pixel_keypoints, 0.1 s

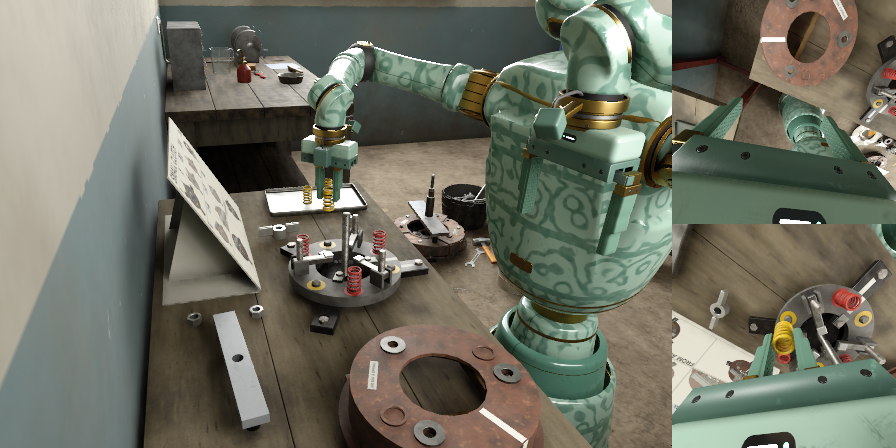R -16 -65 1099, -2 89 45, 91 20 -35, 26. L 273 -3 606, -2 90 44, -45 -40 80, 110. Base. Camera 582, 2 -90 -44

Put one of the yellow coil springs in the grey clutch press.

R490388455484469452493472460 L748348500685466500772530500
